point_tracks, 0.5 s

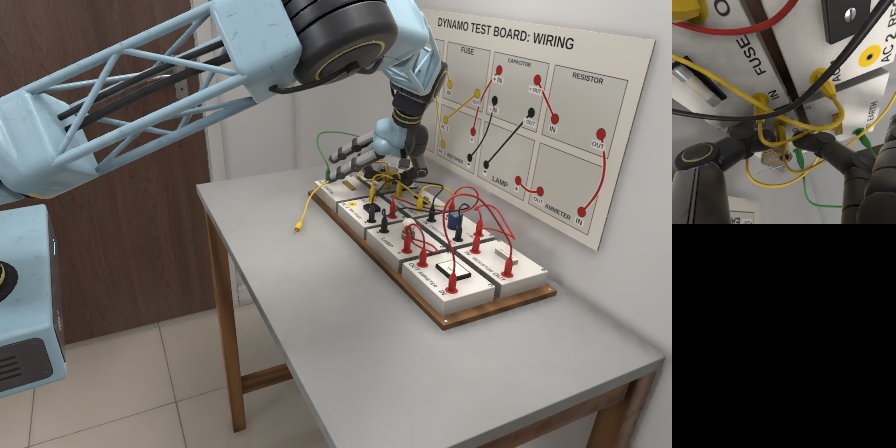R 115 -100 1161, -15 63 76, -99 -15 -7, 18, tips 0 -22 158, 30 125 157, 0 19 160, -30 124 157. Camera 503, 0 -89 -46
0: (398.3, 139.2, 1.070)
1: (393.6, 180.3, 1.162)
2: (377.4, 177.8, 1.160)
3: (0.000, -0.022, 0.158)
4: (0.030, 0.125, 0.157)
5: (0.000, 0.019, 0.160)
6: (-0.030, 0.124, 0.157)

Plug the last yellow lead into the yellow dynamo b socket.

0: (397.8, 134.9, 1.067)
1: (393.0, 176.4, 1.159)
2: (377.7, 174.1, 1.157)
3: (0.000, -0.020, 0.158)
5: (0.000, 0.017, 0.160)
